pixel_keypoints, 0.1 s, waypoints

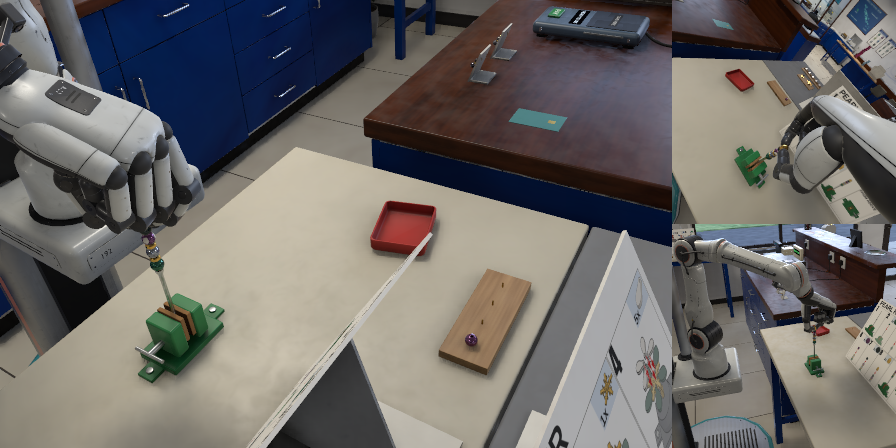R -207 6 662, 7 79 61, 99 0 -11, 0, tips 24 52 154, 26 80 157, 9 62 91, -14 58 81, -31 59 73. Camera 579, -8 -79 -61

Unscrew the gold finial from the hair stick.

R278359501300511494321498511t502510495i502490495m500502498r500502498l501500500
